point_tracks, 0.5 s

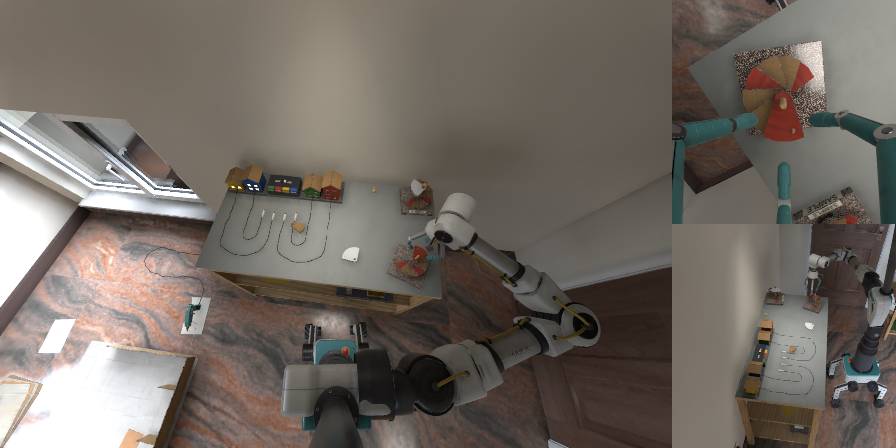R 340 96 882, 0 46 89, -41 -81 42, 66, tips 0 -40 199, 34 19 199, -34 20 199. Base. Camera 967, -1 -46 -89
0: (433.1, 234.7, 0.776)
1: (427.8, 256.9, 0.864)
2: (415.3, 238.4, 0.901)
3: (0.000, -0.040, 0.199)
4: (0.034, 0.019, 0.199)
5: (-0.034, 0.020, 0.199)
base: (0.000, 0.000, 0.000)

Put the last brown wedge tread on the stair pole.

0: (404.2, 225.3, 0.770)
1: (400.7, 252.0, 0.852)
2: (391.4, 227.2, 0.901)
3: (0.000, -0.050, 0.199)
4: (0.044, 0.025, 0.199)
5: (-0.044, 0.026, 0.199)
